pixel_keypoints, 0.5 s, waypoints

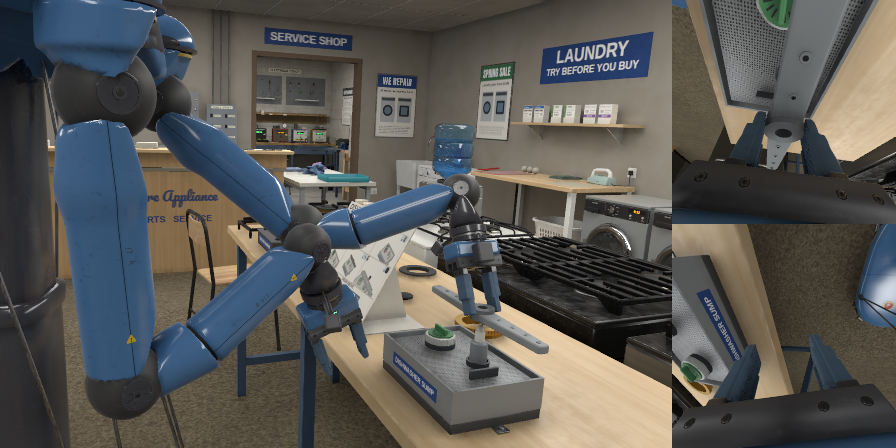R 14 232 950, 26 87 41, -90 38 -23, 60. L 270 154 1011, 12 96 -23, 94 -4 35, 43. Base. Camera 510, 4 -98 -19

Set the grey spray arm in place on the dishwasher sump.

R489612502527682501486712500 L631546502656637501630642504 B500500500
